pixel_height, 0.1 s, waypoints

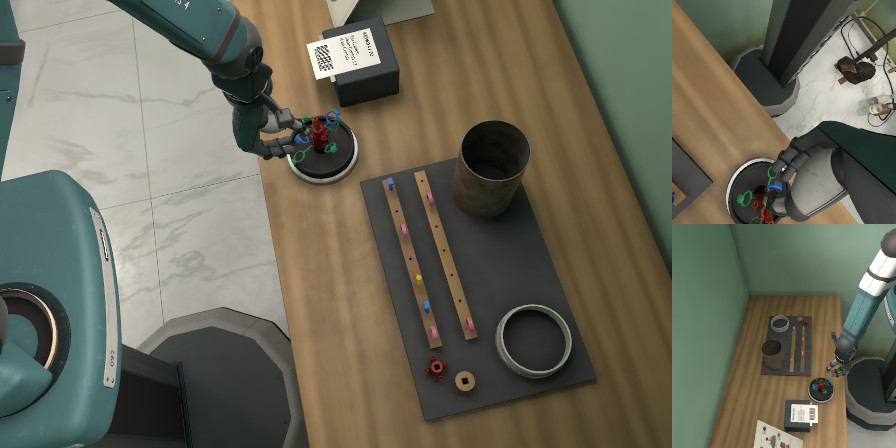R -131 812 454, 59 78 22, -74 62 -24, 22, tips 15 28 125, 24 65 125, 6 65 125. Base. Camera 945, -8 93 36, 100 8 0

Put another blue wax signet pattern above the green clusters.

R296136137504518498501t500499500i499501500m500500500 B500500500
